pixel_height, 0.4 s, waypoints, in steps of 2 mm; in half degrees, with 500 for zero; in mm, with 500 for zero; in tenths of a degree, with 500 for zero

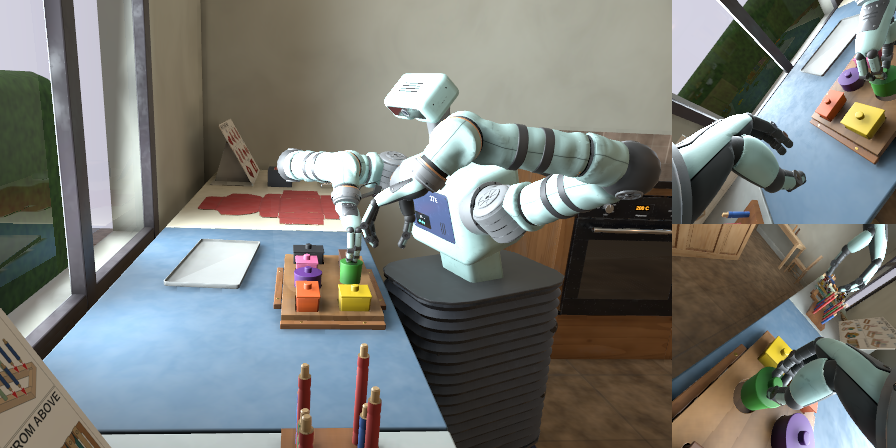R 51 351 1037, 0 100 0, 7 0 -100, 10, tips 12 27 105, 20 51 106, 5 50 105. L 101 246 816, 0 100 0, 99 0 -10, 32, tips 12 -17 105, 20 -61 105, 6 -62 106. Base. Camera 1247, 1 26 97, 100 -5 0

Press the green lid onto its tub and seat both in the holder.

R351257446507500500490t500504499i500497499m500500500 L388239501500500500501t500500500i500500500m500500500 B500500500
